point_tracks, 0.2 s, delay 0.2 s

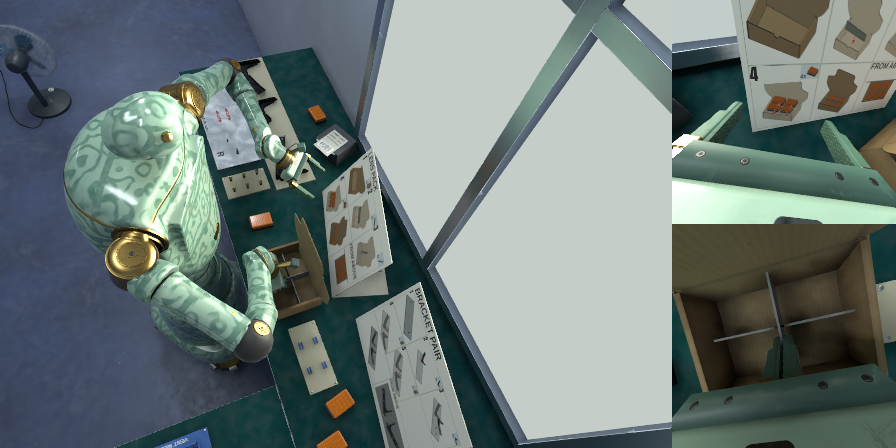R -171 181 1408, 23 35 91, 36 83 -42, 2. L -71 -144 1516, 73 53 44, -30 82 -49, 110. Base. Camera 2177, 9 -49 -87
0: (268.6, 269.4, 1.299)
1: (281.3, 275.9, 1.412)
2: (283.4, 281.9, 1.403)
10: (288.1, 161.4, 1.463)
11: (308.6, 196.4, 1.484)
12: (320.5, 167.7, 1.548)
base: (0.000, 0.000, 0.000)

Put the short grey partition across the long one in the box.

0: (269.1, 271.9, 1.309)
1: (280.7, 275.3, 1.427)
2: (284.8, 287.2, 1.408)
10: (288.0, 161.5, 1.463)
11: (308.5, 196.5, 1.484)
12: (320.5, 167.7, 1.548)
